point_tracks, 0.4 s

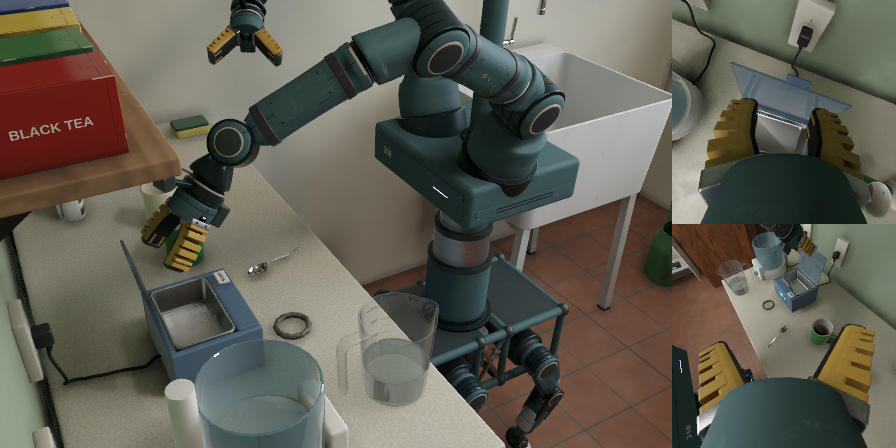R -181 -323 1360, 1 89 -47, -100 -2 -6, 87. L -263 41 1051, -56 83 8, -62 -47 63, 53. Camera 1687, -1 -84 -54
0: (246.7, 14.7, 1.416)
1: (270.8, 60.6, 1.363)
2: (216.5, 58.9, 1.357)
10: (205.8, 184.4, 1.042)
11: (152.5, 238.0, 1.075)
12: (174.5, 261.8, 1.028)

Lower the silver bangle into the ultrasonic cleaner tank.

0: (246.7, 14.6, 1.416)
1: (270.9, 60.5, 1.363)
2: (216.5, 58.9, 1.357)
10: (240.8, 184.9, 1.073)
11: (197.0, 244.6, 1.109)
12: (232.2, 265.3, 1.072)
